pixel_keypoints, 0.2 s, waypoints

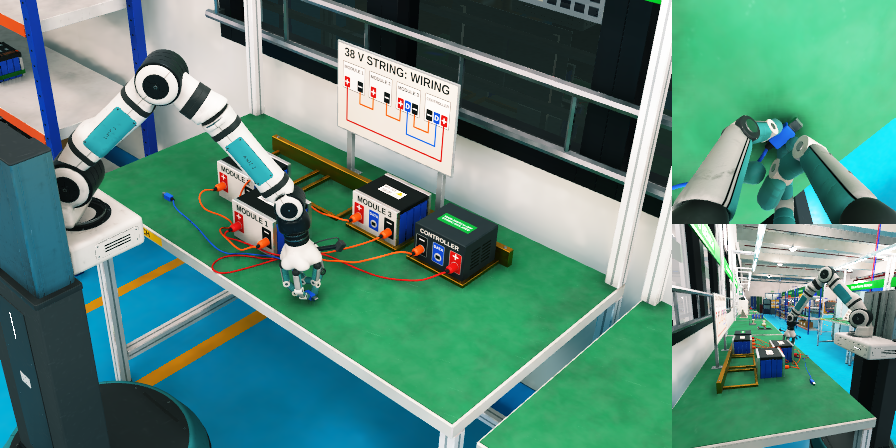R -68 168 2267, 15 86 48, -78 40 -48, 12, tips 0 -17 148, -20 6 93, 5 9 142, -8 12 146, -26 -8 108. Base. Camera 1394, 1 -84 -54

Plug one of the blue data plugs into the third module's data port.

R463539500474599499468604501t500518488i500500500m495490493r502496498l500500500 B500500500
